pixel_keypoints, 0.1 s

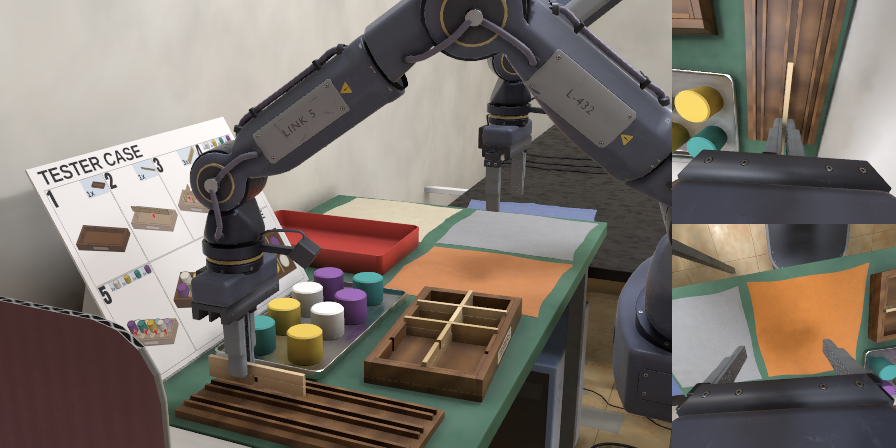R 280 -47 1352, 2 96 28, -50 26 -83, 110. L -109 161 947, 2 96 29, -44 27 -86, 5. Base. Camera 472, -2 -96 -28

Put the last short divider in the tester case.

R670349500679443500654470500 L402527494403680496413670492 B500500500
